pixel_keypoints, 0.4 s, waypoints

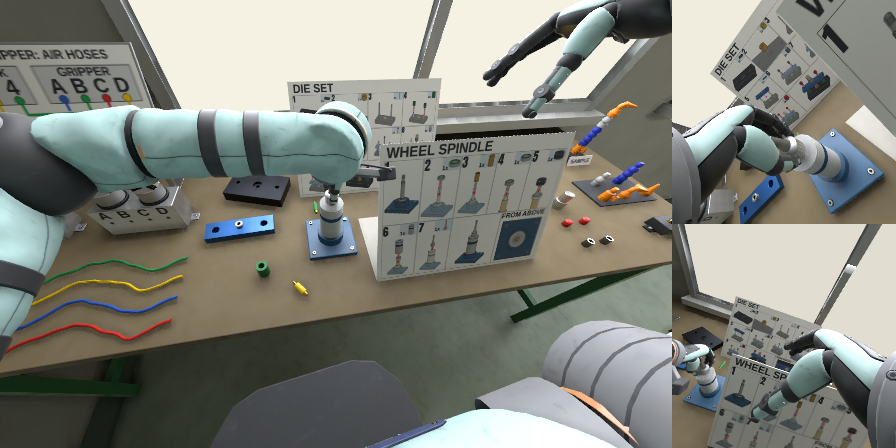R 214 -165 275, -50 54 68, -1 -79 62, 81, tips 13 -10 103, 18 89 104, 3 90 105. L -9 -61 465, -3 62 78, 15 78 -61, 20, tips 12 -23 104, 21 -56 105, 5 -56 104. Base. Head -15 44. Camera 492, 4 -62 -79

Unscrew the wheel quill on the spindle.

R815121502t500500500i500500500 L497375497497465496493442502t500503500i500497500m500497500 B500500500 E500500
